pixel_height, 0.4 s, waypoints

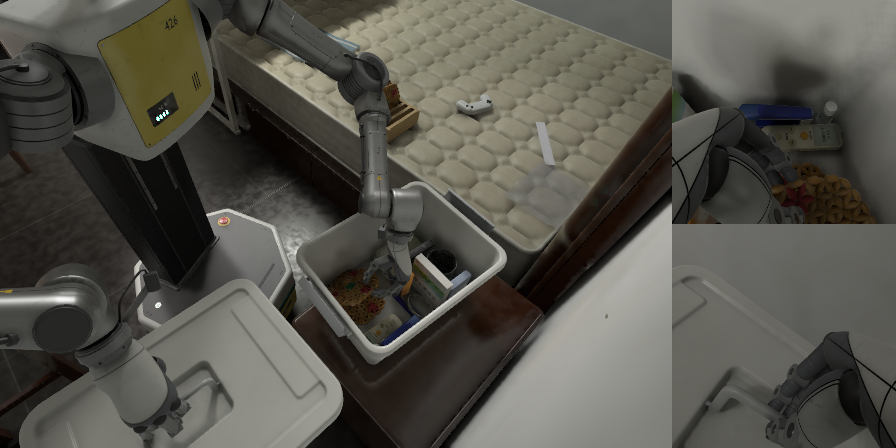R -238 644 146, 0 100 0, 63 0 -78, 3, tips 17 40 134, 25 58 136, 6 59 135, -11 47 60. L 102 891 488, -63 77 -9, -67 -48 57, 24, tips 15 -31 134, 25 -69 135, 7 -72 136, -11 -43 71. Base. Camera 993, 1 79 61, 100 -1 0

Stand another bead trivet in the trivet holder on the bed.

R174404350500500500497t494519493i498489496m500493497r500500500 L368286099534509482499t500499501i500499501m500501499r500500499 B500500500
